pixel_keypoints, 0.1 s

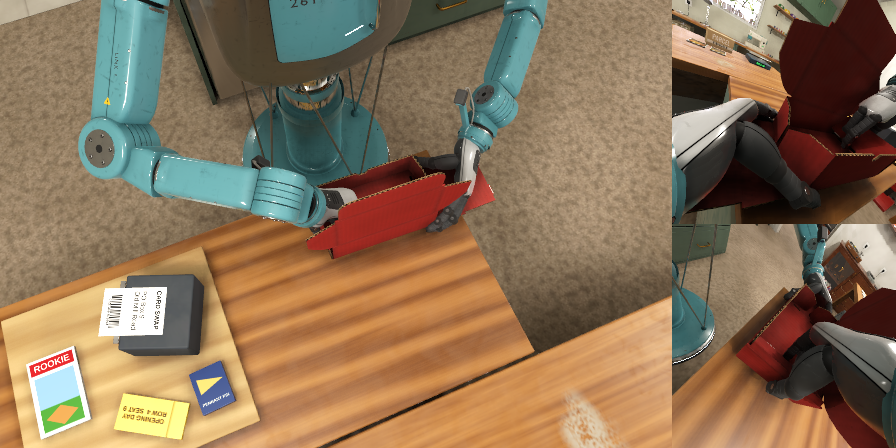R -11 -1 958, -12 41 90, 93 -27 25, 20, tips 15 22 125, 15 72 126, 6 43 74. L 151 -50 995, -87 43 24, -33 -87 38, 96, tips 18 21 118, 22 -114 120, 4 -107 124. Base. Camera 930, -1 -37 -93

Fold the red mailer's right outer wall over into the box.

R500451500485502502499496498t501501499i501494498m500500501 L642414500570419500594499500t499501499i500498498m500499500 B500500500
